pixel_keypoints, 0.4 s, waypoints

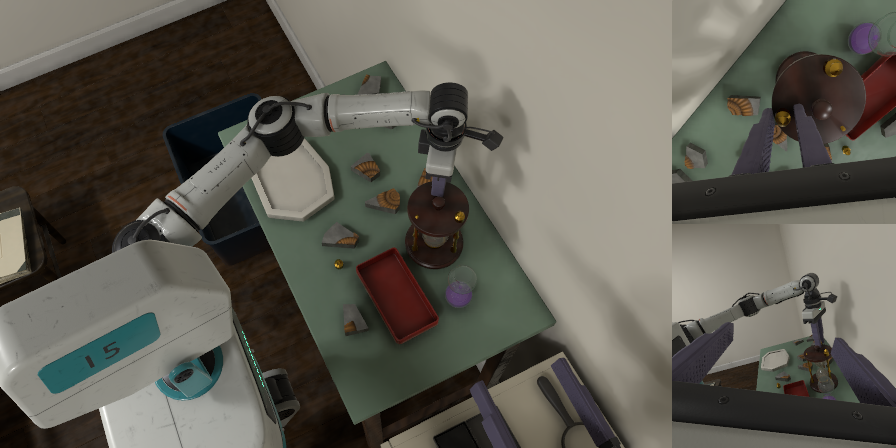R 250 210 904, -35 -79 50, 90 -14 42, 128. L 206 -82 1345, 8 44 90, -21 88 -41, 27. Base. Camera 1370, -8 -44 -89

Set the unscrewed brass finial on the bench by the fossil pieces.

R730857500 L604388501591444505611429496 B500500500
